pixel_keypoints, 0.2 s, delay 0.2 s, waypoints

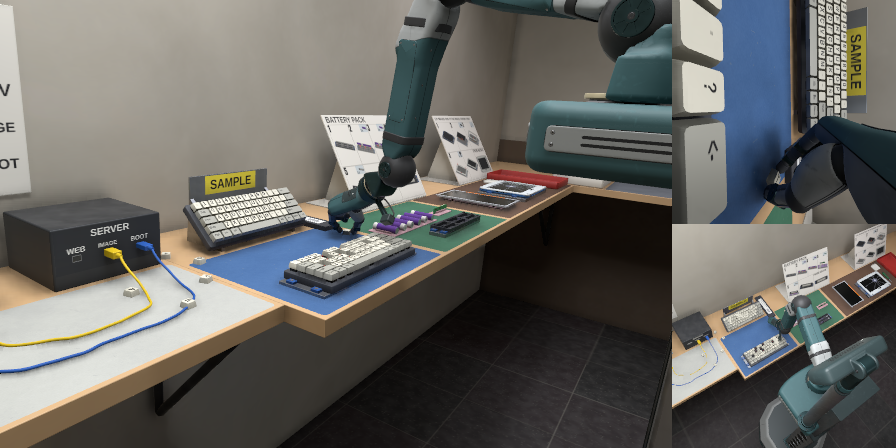R 25 12 1173, 7 60 80, -98 -10 17, 8, tips 15 30 125, 15 64 126, 7 43 74. Camera 1138, 6 -97 -25

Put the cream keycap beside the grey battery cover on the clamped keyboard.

R507459498514507500506505498t501506500i501493500m500500500
